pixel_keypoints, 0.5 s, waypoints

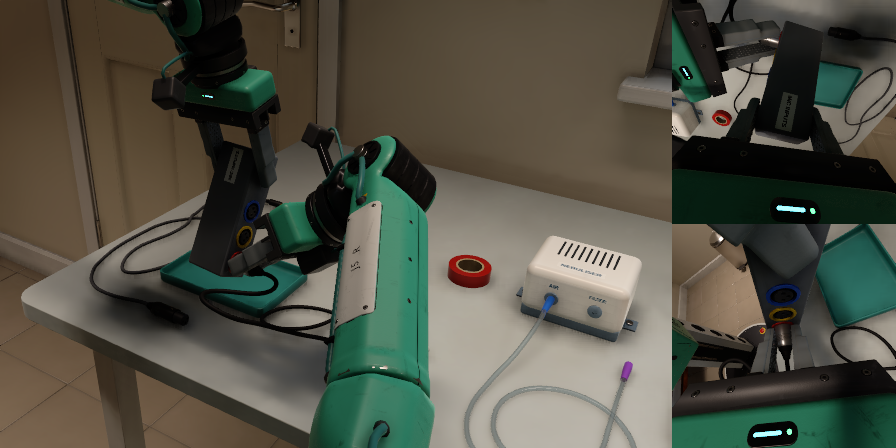R -101 46 795, -74 41 53, 56 -6 83, 18. L -107 -63 808, 14 80 58, -84 -21 49, 58. Camera 537, 3 -88 -46

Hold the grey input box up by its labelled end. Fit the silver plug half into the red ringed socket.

R492489499407559501423555493 L386277496388411495430428502
